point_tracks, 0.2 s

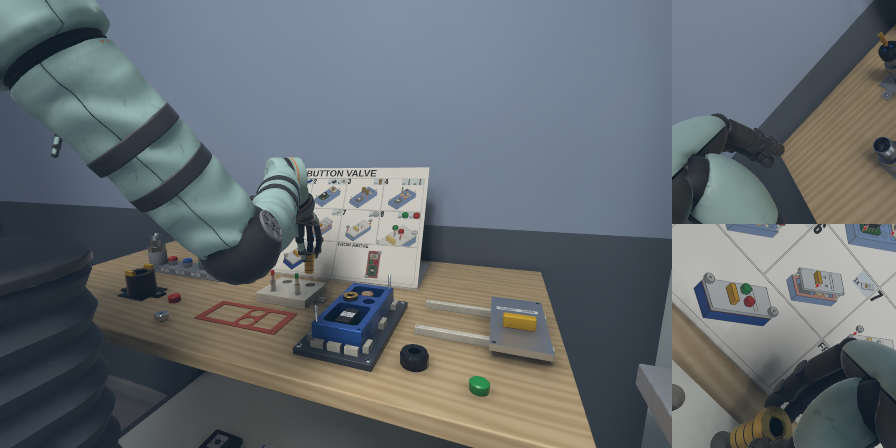R -61 67 797, 3 98 21, 40 -20 89, 21, tips 13 21 104, 19 53 106, 3 54 106. L -636 -175 886, 3 98 21, -41 20 -89, 81, tips 13 10 103, 18 -89 104, 3 -90 105. Base. Camera 321, -3 -98 -21
0: (304.9, 199.4, 0.772)
1: (303.0, 255.8, 0.778)
2: (311.7, 250.7, 0.815)
3: (0.013, 0.021, 0.104)
4: (0.019, 0.053, 0.106)
5: (0.003, 0.054, 0.106)
10: (67.2, 100.7, 0.861)
11: (53.6, 152.4, 0.841)
12: (96.8, 151.3, 0.930)
13: (0.013, 0.010, 0.103)
14: (0.018, -0.089, 0.104)
15: (0.003, -0.090, 0.105)
base: (0.000, 0.000, 0.000)

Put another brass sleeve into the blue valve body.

0: (307.5, 179.4, 0.752)
1: (307.3, 236.7, 0.765)
2: (312.8, 233.9, 0.788)
3: (0.014, 0.035, 0.101)
4: (0.017, 0.044, 0.103)
5: (0.004, 0.050, 0.104)
10: (67.0, 100.7, 0.861)
11: (53.5, 152.4, 0.841)
12: (96.6, 151.3, 0.930)
